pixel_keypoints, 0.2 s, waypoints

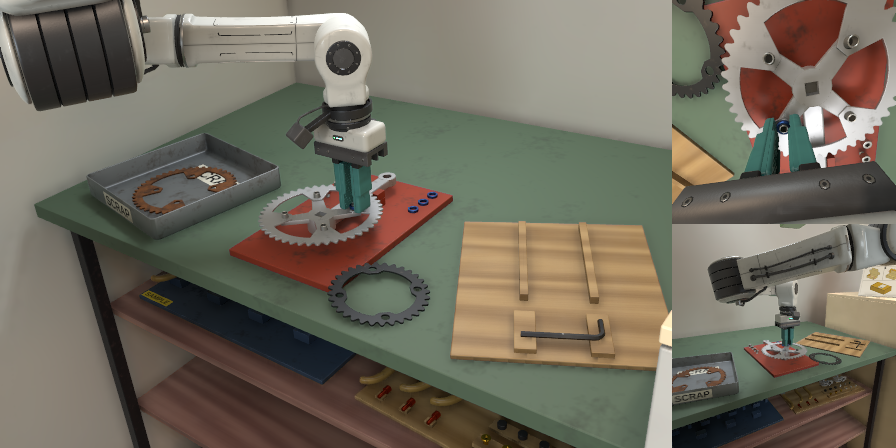R 28 -35 1114, 8 87 48, -78 -24 58, 16. Base. Camera 575, -9 -87 -48

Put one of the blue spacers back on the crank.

R511350500531469496504458504 B500500500
